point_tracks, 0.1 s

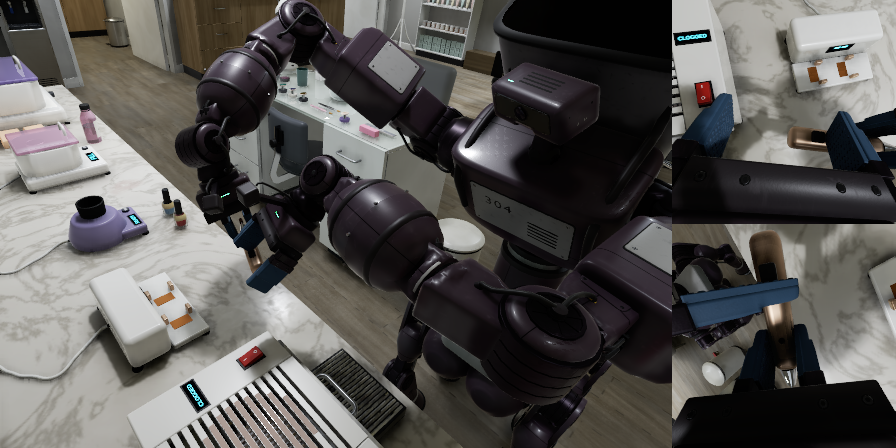R -165 20 738, 34 88 34, -90 41 -15, 22. L -132 59 645, -70 70 17, -37 -55 75, 94. Camera 612, 5 -82 -57
0: (215.7, 173.6, 0.697)
1: (255.3, 229.3, 0.741)
2: (233.6, 238.8, 0.735)
10: (303.5, 206.9, 0.624)
11: (244.8, 239.3, 0.687)
12: (260.5, 283.6, 0.602)

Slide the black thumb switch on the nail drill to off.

0: (215.7, 173.4, 0.697)
1: (249.6, 231.6, 0.739)
2: (239.3, 236.1, 0.736)
10: (303.8, 207.8, 0.622)
11: (244.9, 240.2, 0.685)
12: (260.7, 284.8, 0.600)
